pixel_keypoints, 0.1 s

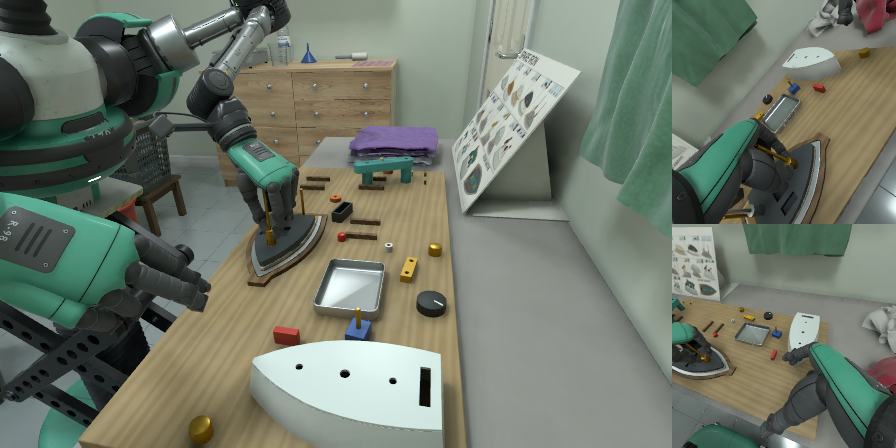R -182 51 362, -1 42 91, 97 23 -9, 96, tips 15 -9 124, 23 102 126, 7 103 125, -10 40 66, -21 39 60. L -102 7 604, 6 89 45, -82 -21 53, 1, tips 13 -36 124, 16 -58 125, 6 -44 67, -10 -41 59, -21 -40 53. Base. Camera 364, -4 -88 -48

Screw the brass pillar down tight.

R222500498248558499362603498t500500500i500502500m500500500r500500500l500500500 L423393498430502497434508495t505477491i505524489m500500498r500499498l500500500 B500500500
